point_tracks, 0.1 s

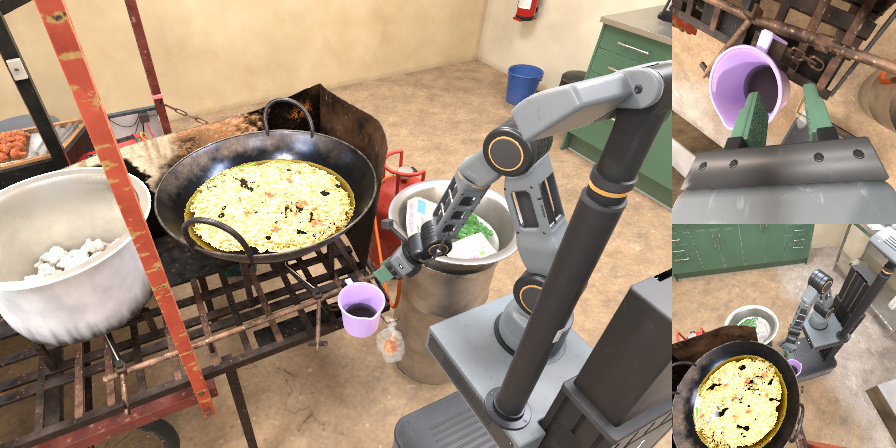R 132 128 1226, -60 50 62, 47 -41 78, 41. Camera 1064, -1 -76 -64
0: (415.3, 250.0, 1.151)
1: (379.3, 276.1, 1.202)
2: (388.0, 265.0, 1.250)

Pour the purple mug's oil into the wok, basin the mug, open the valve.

0: (408.9, 253.7, 1.157)
1: (374.8, 281.1, 1.208)
2: (383.6, 269.8, 1.256)
